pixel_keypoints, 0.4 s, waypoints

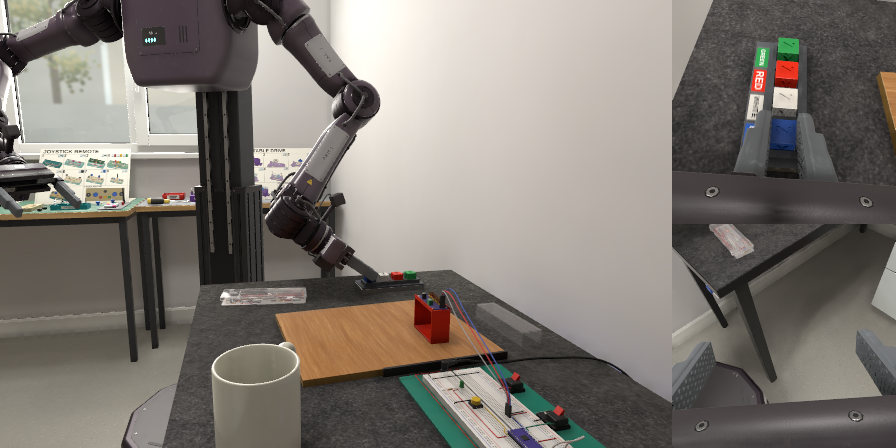R -590 -38 937, 76 59 -26, -44 18 -88, 110. L 68 101 947, 78 54 30, 24 18 -95, 19. Base. Camera 1052, 0 -98 -18

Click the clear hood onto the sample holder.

R179422500 L486523499538577480526562517 B500500500
